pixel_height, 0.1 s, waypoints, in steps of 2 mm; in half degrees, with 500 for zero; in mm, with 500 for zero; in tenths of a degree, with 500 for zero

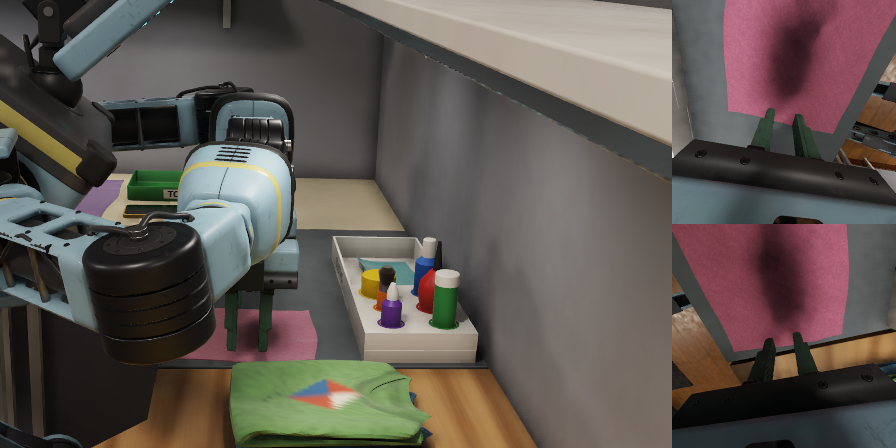R -85 436 997, -1 100 -1, 100 1 8, 26. L -92 435 1135, 0 100 0, -100 0 -8, 26. Base. Camera 1239, 1 28 96, 100 -5 0

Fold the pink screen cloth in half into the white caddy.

R246346397500500500500 L250304397500500500500 B500500500
